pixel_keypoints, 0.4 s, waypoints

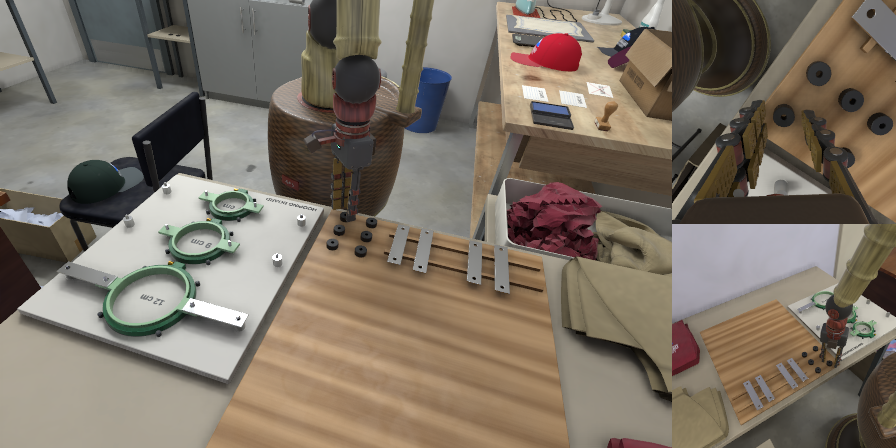R 23 -39 850, -4 77 64, 38 60 -70, 38. Base. Camera 559, 4 -77 -64

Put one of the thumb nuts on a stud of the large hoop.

R513409511504468510515491510 B500500500
